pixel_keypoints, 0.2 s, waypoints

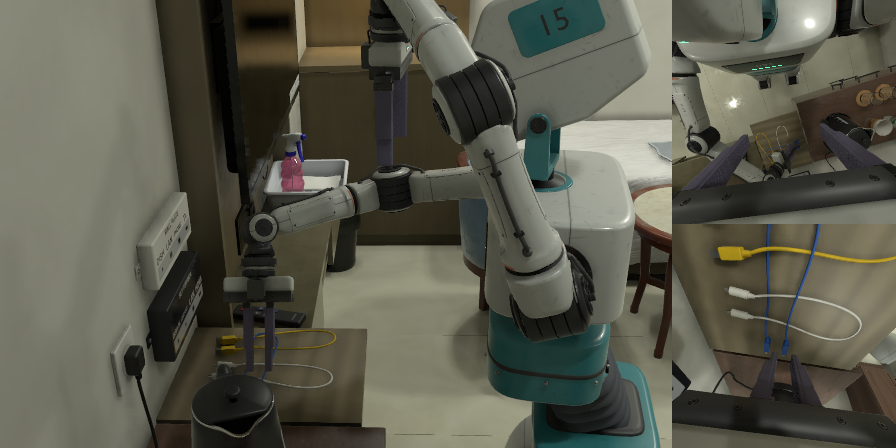R -145 267 1457, 2 99 -13, 100 -3 -5, 24. L 90 -130 1235, 4 91 42, -23 42 -88, 128. Base. Camera 909, -4 -91 -42

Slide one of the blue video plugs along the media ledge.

R423617500412712500434711500 L554267500 B500500500
